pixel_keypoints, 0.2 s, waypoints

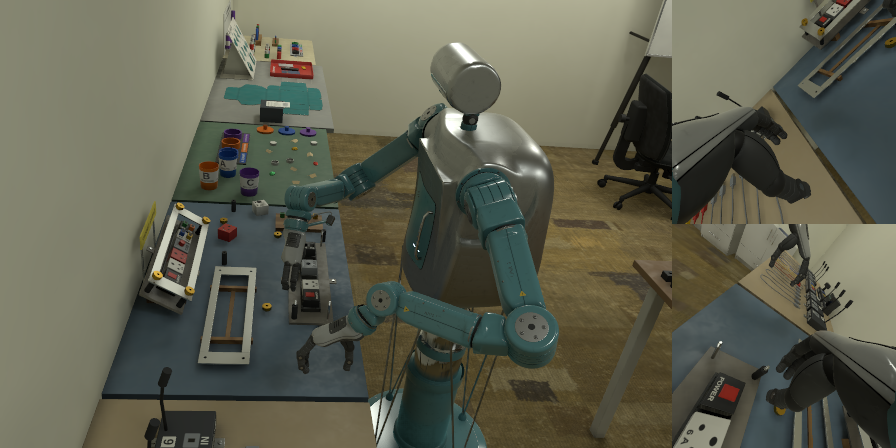R -113 153 1592, -8 86 50, -19 48 -86, 28, tips 15 25 125, 21 68 125, 4 68 125. L -21 305 1298, -9 87 49, 99 5 10, 73, tips 15 -3 124, 21 -91 126, 4 -91 125. Base. Camera 1023, 9 -87 -49

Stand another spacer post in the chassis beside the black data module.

R459527501459576503453593499t500501500i500500500m500500500 L494643501511708501468707501t500500500i500500500m500500500 B514456499
